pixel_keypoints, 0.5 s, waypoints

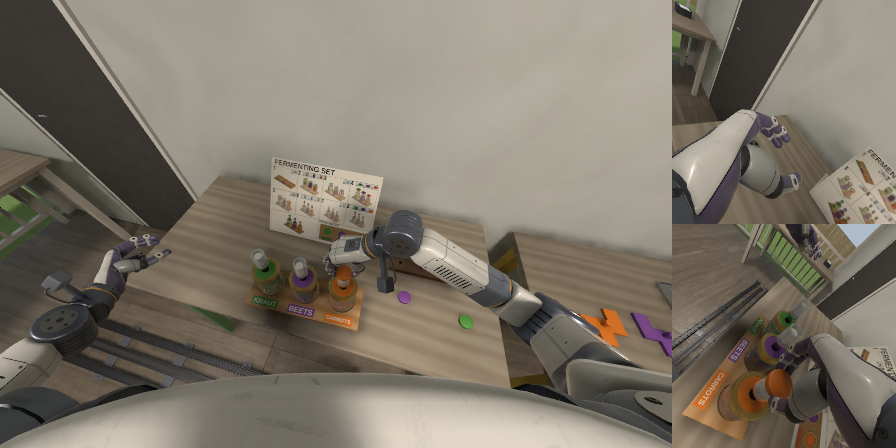R 18 127 593, -3 60 80, -97 -19 11, 34, tips 15 19 124, 24 68 125, 6 68 125, -10 43 56, -22 41 51. L -461 59 581, 56 -38 73, 80 48 -37, 45, tips 15 -17 125, 23 -77 125, 6 -76 125, -10 -40 66, -22 -39 60. Base. Head 0 52. Camera 769, 0 -62 -79

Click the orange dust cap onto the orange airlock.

R509532493514571494499565492t502520496i499491497m500492497r500500500l500500500 L261568502329542501317523501t500500500i500500500m500500500r500500501l500500500 B500500500
